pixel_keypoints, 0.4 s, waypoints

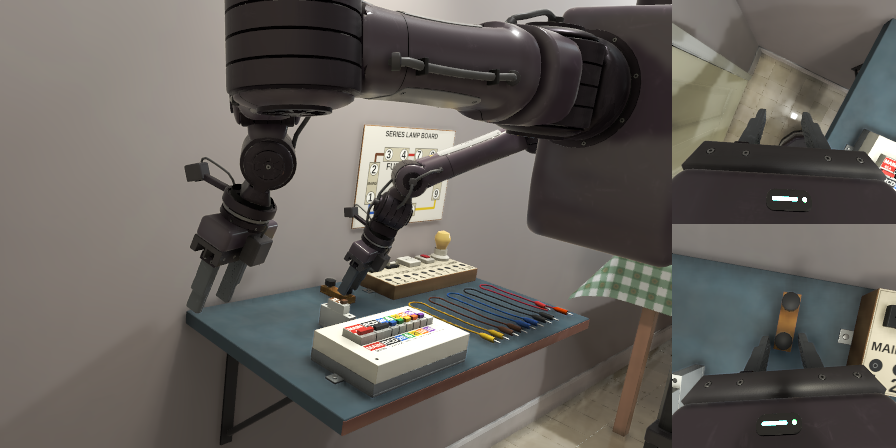R 30 140 1307, -43 81 40, 52 -13 84, 40. L -167 97 782, -40 86 32, 45 -11 89, 51. Base. Camera 458, 12 -97 -22

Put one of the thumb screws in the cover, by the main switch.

R537528500508594509516589491 L407492500
